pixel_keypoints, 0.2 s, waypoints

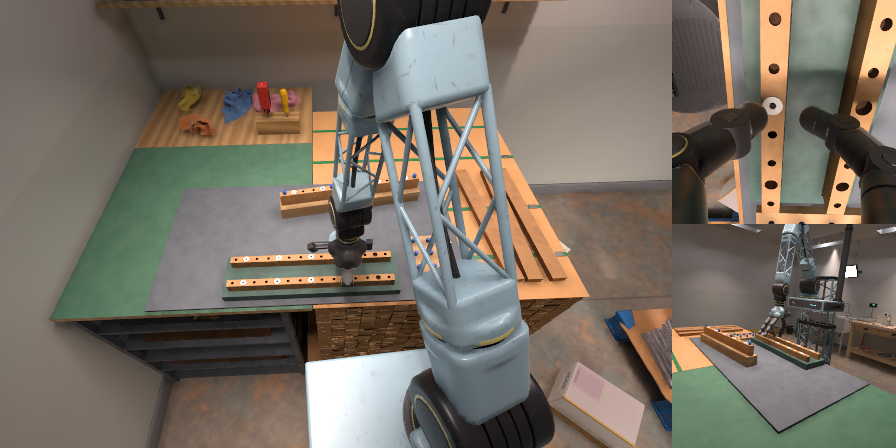R 28 137 952, -1 60 80, -4 -80 60, 24, tips 0 -25 176, 30 115 165, 0 23 178, -30 115 165. Camera 939, 0 -60 -80

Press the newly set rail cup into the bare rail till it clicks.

R509527512508573507507549513t500500501i500509493m500501500r500508493
